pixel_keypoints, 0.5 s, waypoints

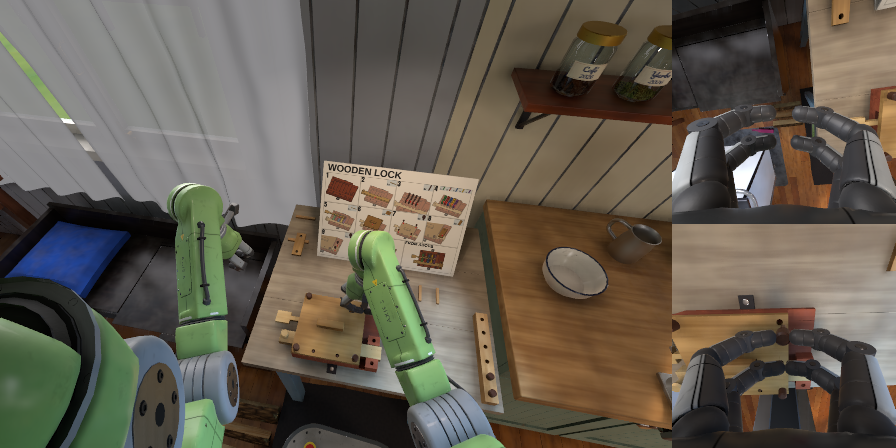R 72 211 792, 1 63 78, 99 13 -12, 11, tips 18 -14 131, 18 13 131, -18 8 128, -18 -7 128. L -267 88 787, -4 48 88, 93 33 -14, 15, tips 18 15 131, 18 -16 130, -18 -16 131, -18 16 131. Base. Camera 1650, 0 -63 -78

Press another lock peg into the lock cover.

R528591510521622508529624510t500505497i500493496m500499499r500502499 L381519500400552500390547499t500500500i500500500m500500500r500500500 B500500500
